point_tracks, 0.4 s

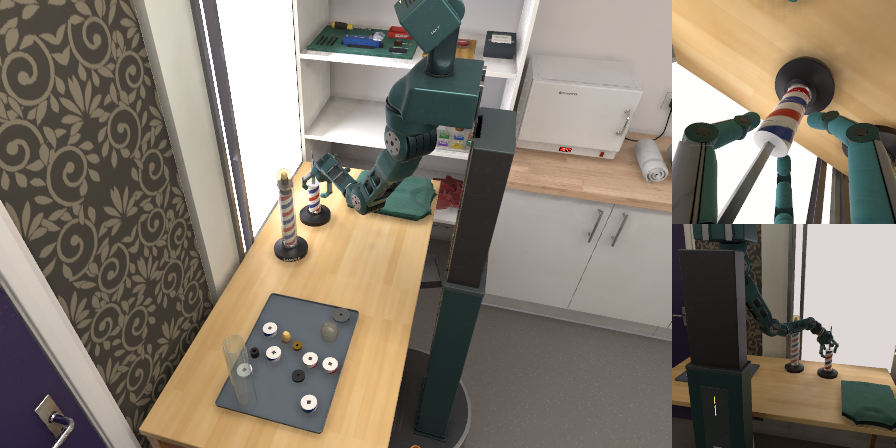R -77 -147 1914, -30 50 81, -32 75 -58, 64, tips 0 -41 153, 34 20 152, -35 20 153. Base. Camera 1271, -1 -77 -64
0: (323.9, 168.2, 1.816)
1: (319.1, 178.7, 1.938)
2: (311.9, 193.6, 1.889)
3: (0.000, -0.041, 0.153)
4: (0.034, 0.020, 0.152)
5: (-0.035, 0.020, 0.153)
base: (0.000, 0.000, 0.000)

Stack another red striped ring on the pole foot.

0: (330.0, 178.2, 1.801)
1: (326.3, 191.9, 1.920)
2: (314.7, 203.4, 1.866)
5: (-0.036, 0.020, 0.153)
base: (0.000, 0.000, -0.001)
